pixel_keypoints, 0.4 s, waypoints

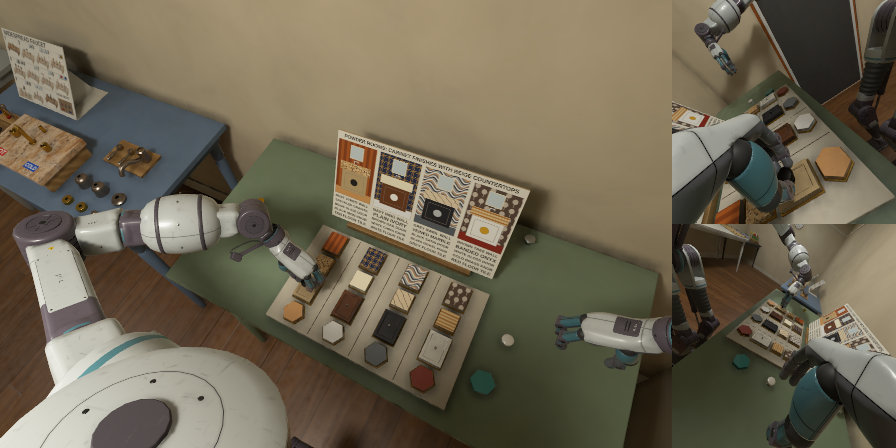R 527 265 873, 13 53 84, -83 -41 39, 70, tips 22 12 153, 34 103 155, 9 103 154. L -87 160 1177, 14 53 84, -86 -35 36, 19, tips 22 -37 153, 34 -76 154, 9 -76 154. Base. Camera 1143, -13 -52 -84

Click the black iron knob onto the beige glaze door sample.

R773660500774705498726669501t500500500i500501500m500500500 L460556506466582503472587508t502476492i498511496m500512495 B499499500
